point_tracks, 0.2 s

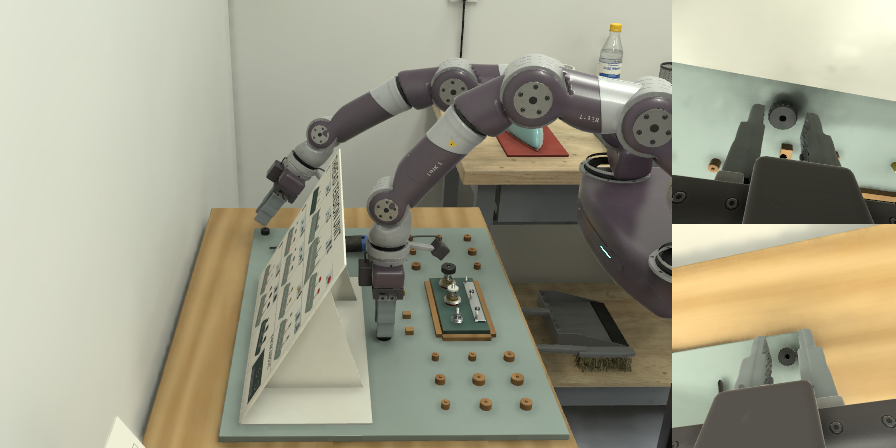R -153 -20 1675, -59 73 35, -1 -44 90, 27. L 81 165 1338, -1 90 44, -1 -44 90, 34. Base. Camera 781, 0 -90 -44
0: (295.2, 170.7, 1.633)
1: (261.6, 218.3, 1.654)
2: (263.2, 208.7, 1.696)
10: (386.2, 258.5, 1.285)
11: (382.4, 312.7, 1.362)
12: (384.5, 330.5, 1.313)
base: (0.000, 0.000, 0.000)

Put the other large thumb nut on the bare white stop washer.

0: (295.1, 170.7, 1.633)
1: (261.6, 218.4, 1.654)
2: (263.1, 208.8, 1.696)
10: (385.8, 265.7, 1.290)
11: (381.9, 319.2, 1.367)
12: (383.9, 337.2, 1.319)
